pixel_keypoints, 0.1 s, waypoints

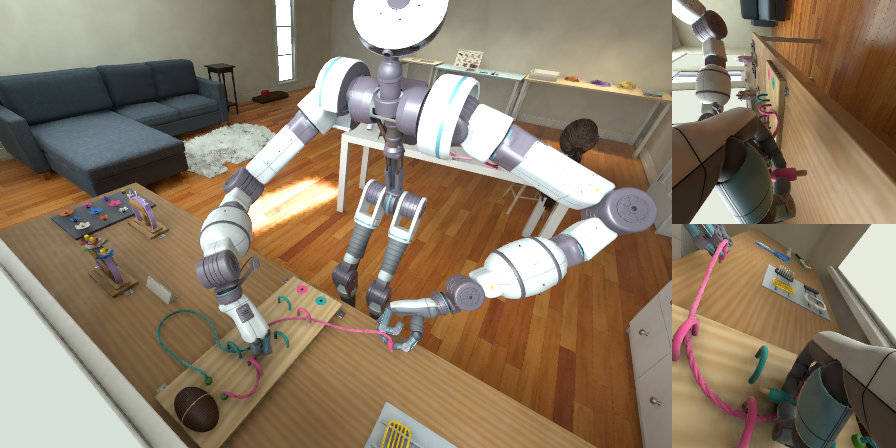R -218 339 849, -7 79 60, 65 49 -58, 2, tips 23 40 133, 27 70 135, 9 54 82. L 145 334 842, -50 84 -23, 83 37 -42, 3, tips 23 -40 134, 27 -72 136, 9 -55 82. Base. Camera 813, 5 -81 -59

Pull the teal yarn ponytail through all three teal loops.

R422649485425686482428692488t502509497i502491495m500501498 L571621499554682501549677497t500496499i500503499m500500500 B500500500
